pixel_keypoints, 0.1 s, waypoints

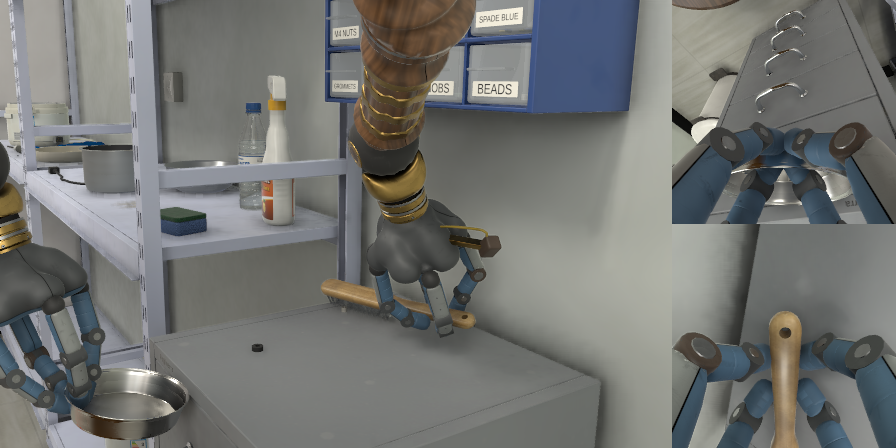R 142 122 937, 31 78 55, -94 33 6, 27, tips 0 -24 178, 25 1 178, 2 23 178, -23 0 177. L -305 197 779, 35 93 14, -69 15 70, 4, tips 0 12 178, 11 0 179, 0 -11 179, -10 -1 179. Camera 350, 1 -98 -21

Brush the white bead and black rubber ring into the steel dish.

R576528490604628486582638484t502522487i466490477m492467478r530505480 L194611499234751497240751502t500476484i469491478m507537471r536503470
